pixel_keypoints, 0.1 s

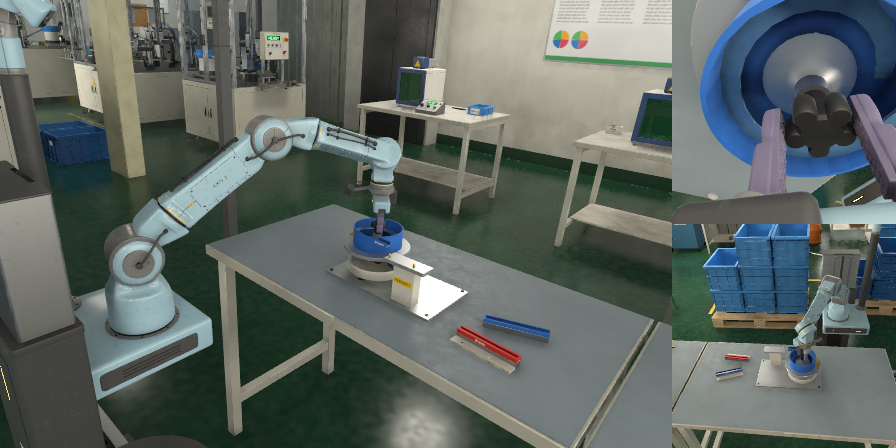R 122 -6 1364, -4 93 37, -4 37 -93, 41. Base. Camera 661, 4 -93 -38

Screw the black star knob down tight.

R548436500547493494540500505 B500500500
